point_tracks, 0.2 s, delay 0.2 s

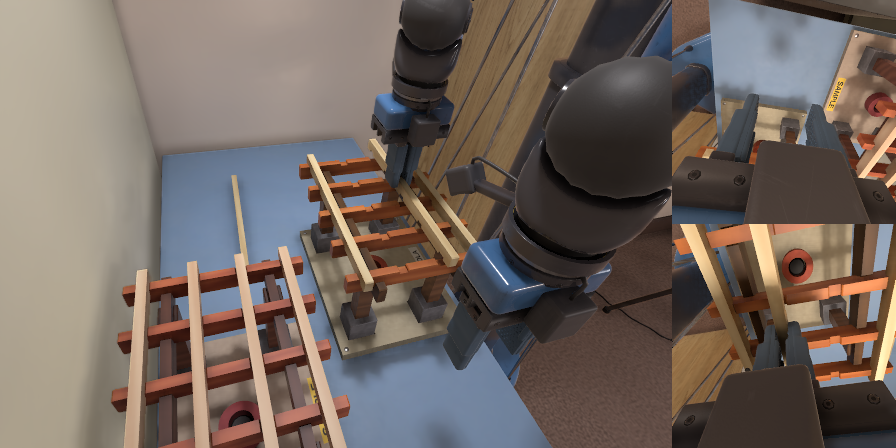R 95 -74 586, -7 73 68, -95 16 -27, 10. L 141 112 364, -8 73 68, -95 14 -27, 50. Base. Camera 1299, 8 -73 -68
0: (414.4, 99.6, 0.504)
1: (406.5, 173.3, 0.590)
2: (388.6, 175.7, 0.582)
10: (540.2, 255.2, 0.283)
11: (452.0, 350.0, 0.354)
12: (514.9, 333.2, 0.373)
base: (0.000, 0.000, 0.000)

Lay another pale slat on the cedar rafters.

0: (413.7, 101.7, 0.505)
1: (403.2, 175.4, 0.590)
2: (391.2, 177.0, 0.584)
10: (539.6, 255.2, 0.283)
11: (451.6, 350.0, 0.355)
12: (514.5, 333.2, 0.373)
